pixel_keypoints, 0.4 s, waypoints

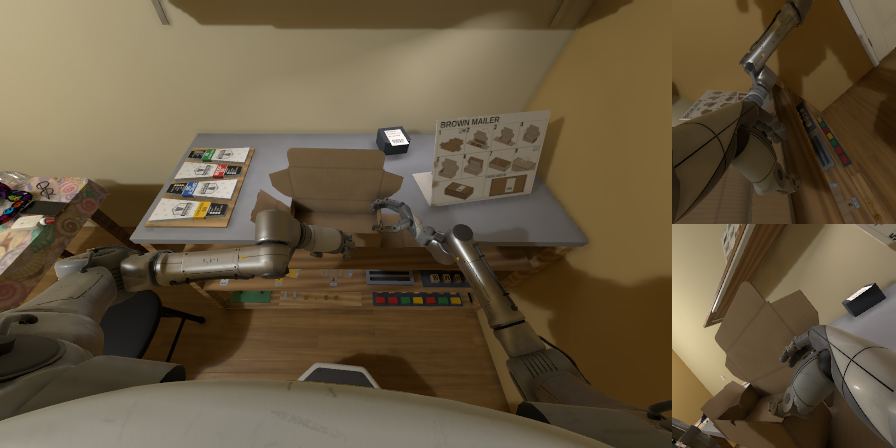R 127 -24 747, -99 4 13, 1 -92 39, 60, tips 13 14 134, 24 90 135, 7 91 135, -14 91 131. L -11 90 693, 8 37 92, -99 11 4, 59, tips 13 -14 134, 25 -88 136, 7 -91 135, -11 -92 131. Base. Head 5 53. Camera 1492, 0 -61 -80

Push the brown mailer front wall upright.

R576488515539510511537472515t499491499i500500500m500500500r499500501 L462530504465552506492536494t499504500i500497499m500499500r500499500 B500500500 E501500
